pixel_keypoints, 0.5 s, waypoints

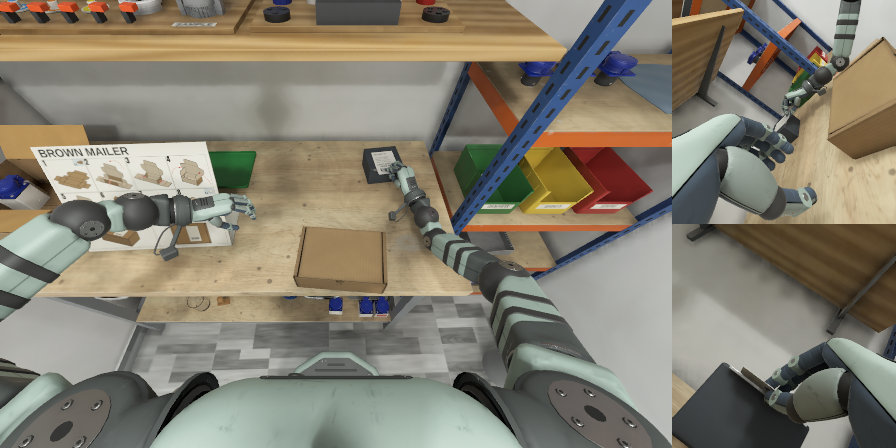R 181 -174 797, -39 -42 82, -6 -87 -48, 0, tips 13 36 104, 20 46 106, 5 48 104, -8 35 48. L -226 -7 580, 36 35 86, -82 57 12, 39, tips 13 -14 104, 18 -65 106, 3 -65 106, -10 -66 102. Base. Head 0 56. Camera 1544, 0 -56 -83

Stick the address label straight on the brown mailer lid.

R588438418560426430561418429t501508497i498492497m500496498r500500500 L389442536410491526432473535t500500500i500500500m500500500r500500500 B500500500
